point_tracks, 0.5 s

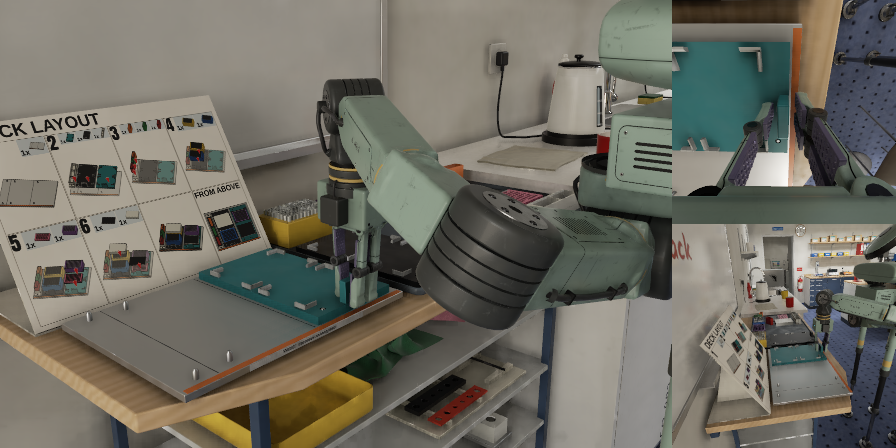R 23 85 953, 1 95 31, 73 21 -65, 26. Base. Camera 403, -2 -96 -29
0: (352.1, 201.1, 0.916)
1: (339.5, 281.4, 0.968)
2: (364.6, 290.3, 0.938)
base: (0.000, 0.000, 0.000)

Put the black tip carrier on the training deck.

0: (354.8, 170.6, 0.911)
1: (342.3, 253.1, 0.962)
2: (367.7, 261.0, 0.932)
